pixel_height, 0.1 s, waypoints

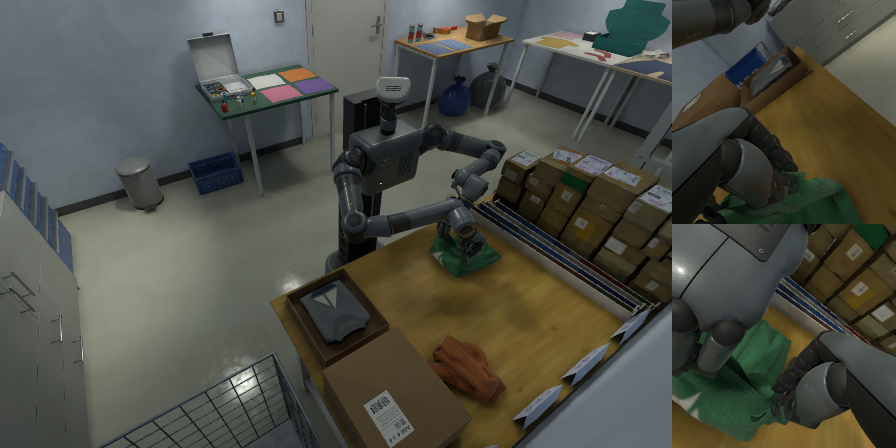R 488 966 894, -5 100 -2, 89 6 45, 0, tips 16 39 124, 24 53 125, 6 53 125, -13 48 121. L 424 966 993, -5 100 -3, 80 6 60, 0, tips 16 -36 123, 24 -51 125, 6 -51 125, -13 -48 121. Base. Camera 1103, 0 68 73, 100 0 0

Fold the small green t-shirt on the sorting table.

R471246134498500503501t505530486i498482492m500491495r499500500 L448228135498500503500t505471487i499517492m500510495r499500500 B500500500
